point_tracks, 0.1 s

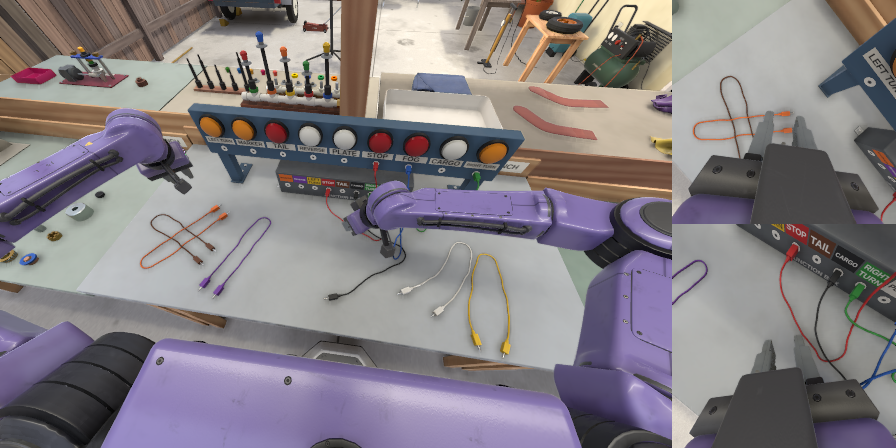R 46 -5 618, -29 14 95, 81 -48 32, 29. L -424 -133 611, -27 13 95, 84 -45 30, 30. Base. Head 7 56. Camera 625, 0 -56 -83
0: (370.8, 213.6, 0.504)
1: (344.4, 225.6, 0.610)
2: (358.5, 217.0, 0.626)
10: (158.2, 155.9, 0.496)
11: (189.0, 170.9, 0.618)
12: (169.9, 177.9, 0.603)
base: (0.000, 0.000, 0.000)
head: (0.123, 0.979)

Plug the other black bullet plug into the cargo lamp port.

0: (372.7, 229.0, 0.479)
1: (342.4, 243.4, 0.577)
2: (354.3, 231.2, 0.598)
10: (158.4, 155.9, 0.496)
11: (189.1, 170.9, 0.618)
12: (170.0, 177.9, 0.603)
